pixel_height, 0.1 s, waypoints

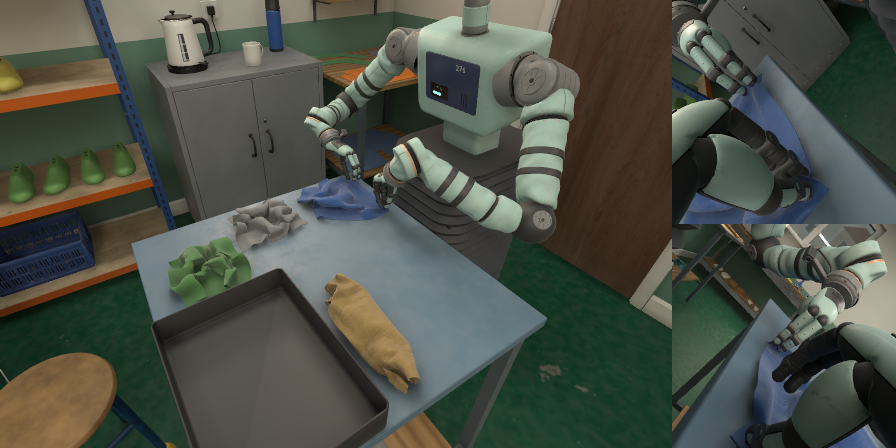R 42 552 959, 24 89 -39, 46 -46 -76, 38, tips 12 14 104, 17 64 106, 3 65 105. L 120 555 823, 0 100 0, 53 0 -85, 0, tips 13 -29 105, 18 -40 105, 6 -40 106. Base. Camera 576, -1 60 80, 100 1 0

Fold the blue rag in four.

R352177019517500512502t499497500i500500500 L382202020501498500501t503477491i498514494m499509495 B500499500
